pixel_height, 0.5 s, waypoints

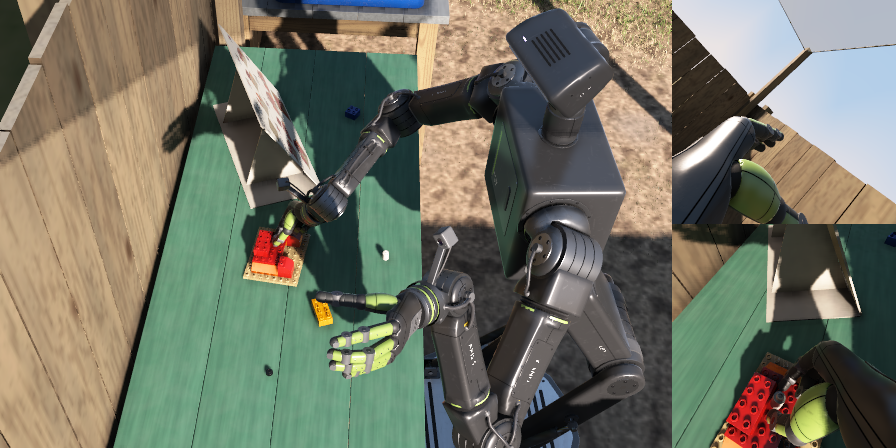R -113 1459 1270, -55 80 -23, 2 29 96, 13, tips 15 27 124, 15 67 125, 6 43 74, -10 40 66, -22 39 60. L 8 890 629, -98 -16 -11, -16 35 92, 96, tips 15 12 123, 21 -106 124, 4 -106 125, -13 -107 122, -28 -104 102. Base. Camera 1512, 1 74 67, 100 -2 0

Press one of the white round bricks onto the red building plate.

R277236053500500500493t500504500i500495500m500500500r500500500l500500500 L330320622 B500500500
